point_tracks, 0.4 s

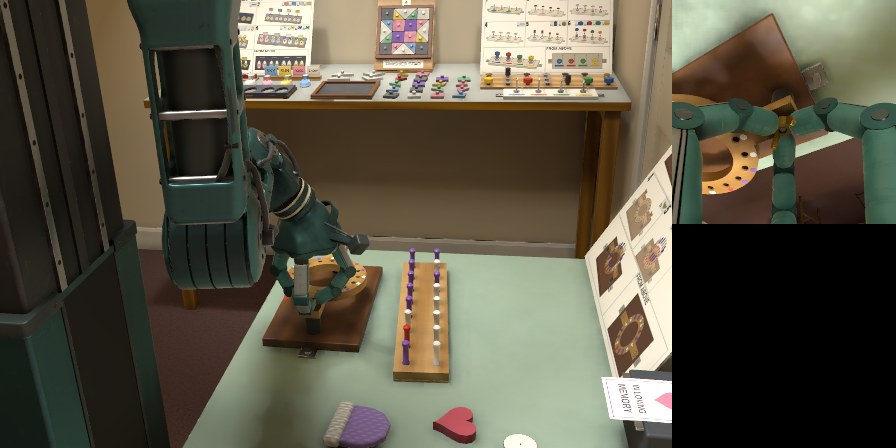R -36 116 1091, 5 92 40, -93 19 -32, 10, tips 0 -14 135, 12 7 135, -11 6 135. Base. Camera 595, -5 -92 -40
0: (304.5, 227.8, 1.043)
1: (319.9, 302.8, 1.096)
2: (299.8, 307.6, 1.086)
3: (0.000, -0.014, 0.135)
4: (0.012, 0.007, 0.135)
5: (-0.011, 0.006, 0.135)
base: (0.000, 0.000, 0.000)

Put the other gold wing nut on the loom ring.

0: (304.6, 228.2, 1.043)
1: (320.6, 303.0, 1.096)
2: (299.1, 308.1, 1.086)
3: (0.000, -0.016, 0.135)
4: (0.013, 0.007, 0.135)
5: (-0.013, 0.007, 0.135)
